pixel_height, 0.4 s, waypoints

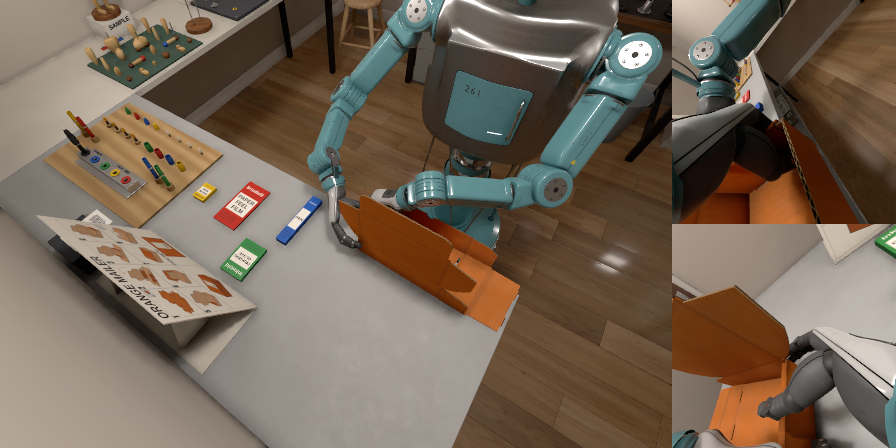R 39 771 491, 84 20 -50, -53 46 -71, 75, tips 15 2 125, 21 91 126, 4 93 126. L 91 834 569, -7 100 -5, 85 3 -52, 4, tips 15 -33 123, 19 -52 123, 4 -54 124. Base. Camera 853, -4 83 55, 100 5 0

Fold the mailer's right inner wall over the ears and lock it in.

R365229073490499509499t500500500i500500500m499497500 L381216020500500500496t503475491i500516494m501509497 B500500500
